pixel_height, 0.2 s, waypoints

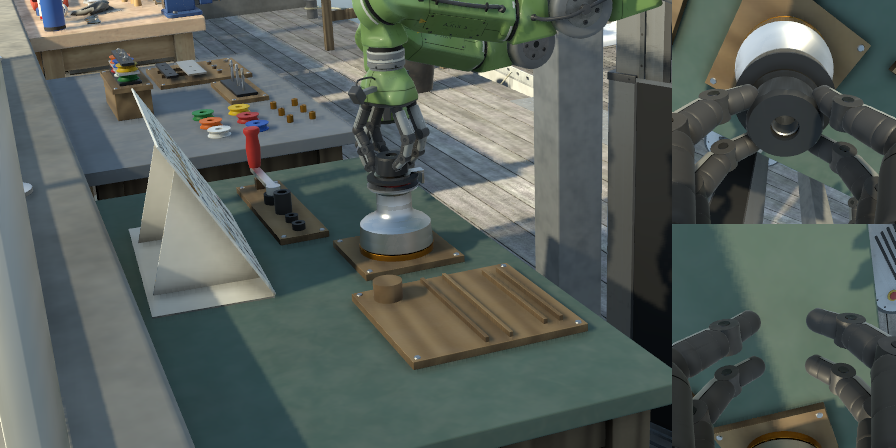R 53 609 1958, 0 100 0, 100 0 2, 30, tips 18 -23 146, 18 23 146, -18 23 146, -18 -22 146. L 53 518 1718, 0 100 1, -76 0 65, 34, tips 19 25 146, 18 -24 146, -18 -24 146, -18 24 146. Base. Camera 686, -3 34 94, 100 7 0

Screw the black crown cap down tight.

R388166078500500500501t500500500i500501500m500500500r500500500 L390156170499558501486t499489496i500518494m500517494r500483494 B500500500
